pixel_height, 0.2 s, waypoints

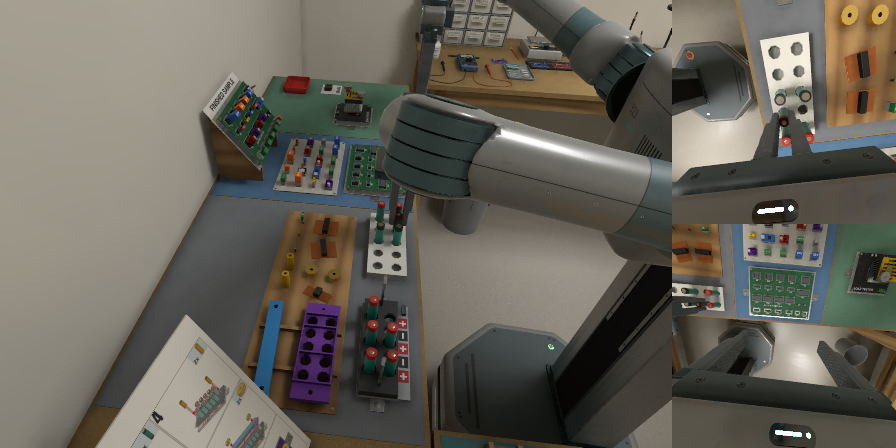R 223 401 995, 0 100 0, 18 0 98, 128. L 159 614 712, 0 100 0, -99 0 10, 17. Base. Camera 669, 2 67 75, 100 -3 0

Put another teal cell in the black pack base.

R421076267500500500500 L399211072500500500491 B500500500
